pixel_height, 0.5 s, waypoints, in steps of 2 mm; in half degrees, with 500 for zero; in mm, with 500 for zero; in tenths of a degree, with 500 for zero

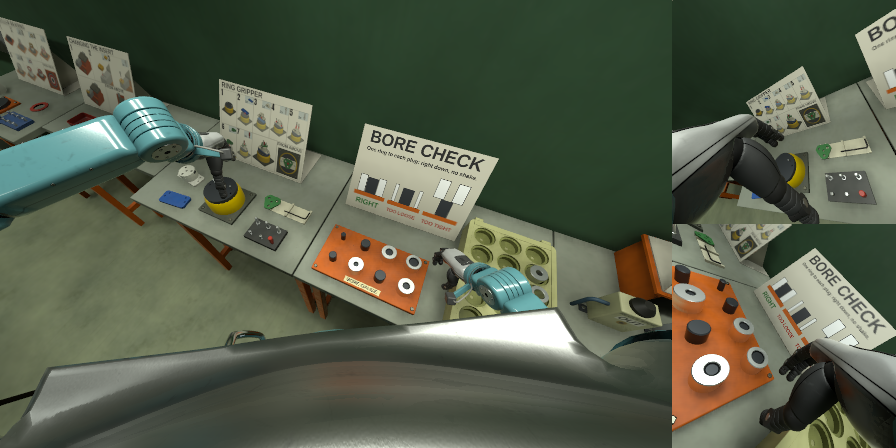R 302 658 247, -1 100 0, -7 0 100, 56, tips 15 11 124, 21 82 125, 4 82 125. L -258 414 401, 0 100 0, 11 0 -99, 96, tips 15 12 123, 21 -106 124, 4 -106 125. Base. Camera 1622, 0 85 53, 100 0 0

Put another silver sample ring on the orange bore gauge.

R494314483500570500501t500500500i500500500m500501500 L225173604 B500500500
